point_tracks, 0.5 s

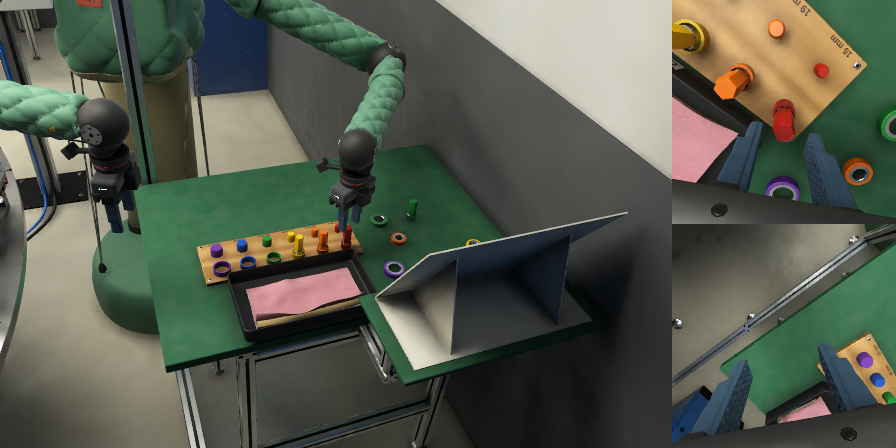R -421 -17 1154, -7 76 64, 5 -64 77, 59. L 32 -5 1406, -8 76 64, 67 -44 60, 38. Base. Camera 1771, 7 -76 -64
0: (111.2, 164.3, 1.077)
1: (115.3, 227.6, 1.123)
2: (128.3, 202.3, 1.184)
10: (352.8, 180.7, 1.328)
11: (355.9, 215.8, 1.423)
12: (340.1, 226.3, 1.388)
base: (0.000, 0.000, 0.000)

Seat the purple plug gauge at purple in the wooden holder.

0: (111.3, 164.3, 1.077)
1: (115.4, 227.6, 1.123)
2: (128.4, 202.3, 1.184)
10: (354.2, 179.6, 1.323)
11: (357.2, 214.9, 1.418)
12: (341.4, 225.4, 1.383)
